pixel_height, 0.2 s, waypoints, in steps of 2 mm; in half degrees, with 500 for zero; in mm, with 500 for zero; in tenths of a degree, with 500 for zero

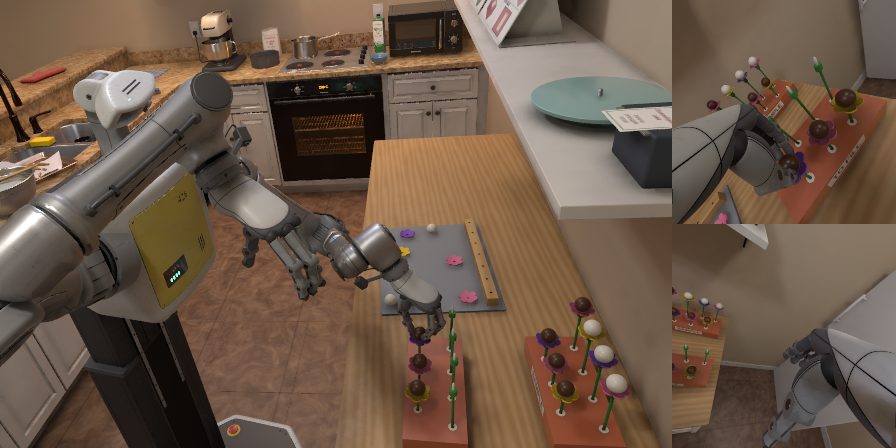R -124 428 577, 0 100 0, 81 0 -59, 104, tips 9 -10 133, 25 112 135, 7 113 135, -11 113 131. L 103 830 838, -2 100 2, -87 -3 49, 20, tips 15 -30 134, 25 -66 135, 6 -67 135, -11 -47 60. Base. Camera 1776, -6 53 85, 99 11 0

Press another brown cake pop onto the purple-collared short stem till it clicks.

R281268674500500500500t500500500i500500500 L420333469502500501486t500493498i500503499m500504499r500501500 B500500500
